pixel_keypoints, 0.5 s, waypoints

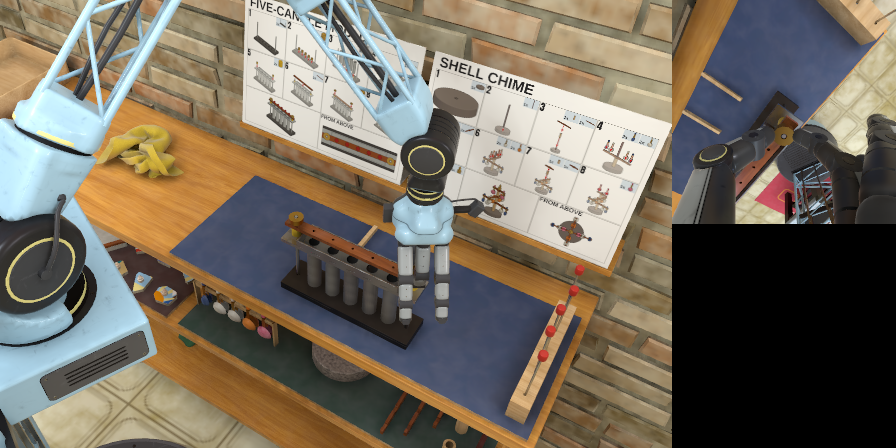R 143 77 1174, 0 71 70, 3 70 -71, 22, tips 0 -24 175, 30 112 168, 0 22 177, -30 112 167. Camera 1078, 1 -72 -70

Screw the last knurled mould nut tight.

R584491501583558493572568508t500510497i500489507m500483494r500486508
